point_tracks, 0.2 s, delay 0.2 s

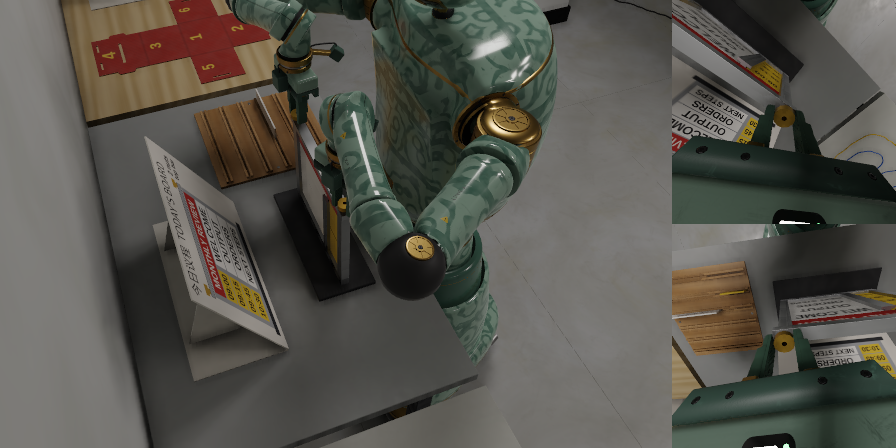R -79 -233 1365, 0 65 76, 46 67 -58, 27. L 15 -37 1204, -1 64 77, 71 54 -44, 26. Base. Camera 1155, 0 -64 -77
0: (294.2, 63.8, 1.274)
1: (292.4, 105.4, 1.379)
2: (302.0, 118.2, 1.352)
10: (344.8, 156.2, 1.112)
11: (352.3, 209.9, 1.194)
12: (334.2, 196.6, 1.214)
base: (0.000, 0.000, 0.000)

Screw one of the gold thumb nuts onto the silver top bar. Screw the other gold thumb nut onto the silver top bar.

0: (294.2, 65.3, 1.275)
1: (299.1, 110.1, 1.373)
2: (295.0, 115.8, 1.361)
10: (344.4, 157.4, 1.114)
11: (342.3, 208.1, 1.200)
12: (343.3, 199.9, 1.213)
